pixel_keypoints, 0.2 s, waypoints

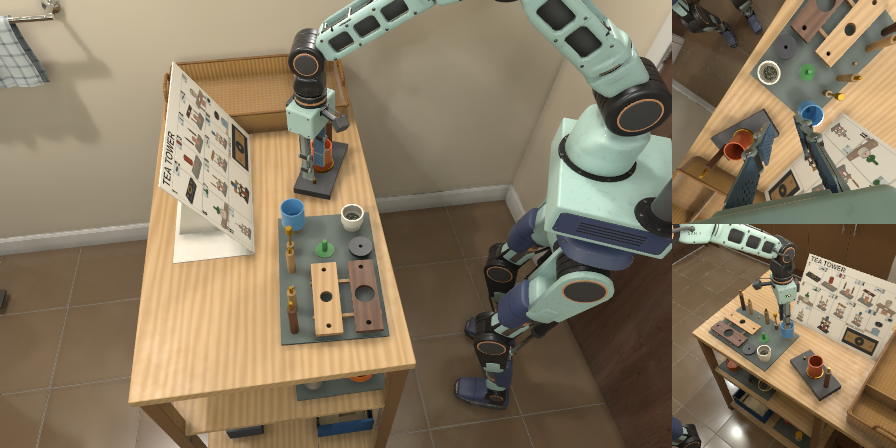R -49 -133 1094, 0 61 79, -47 70 -54, 37. Base. Camera 969, 0 -61 -79

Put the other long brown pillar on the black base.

R468400437477447443465474441 B500500500
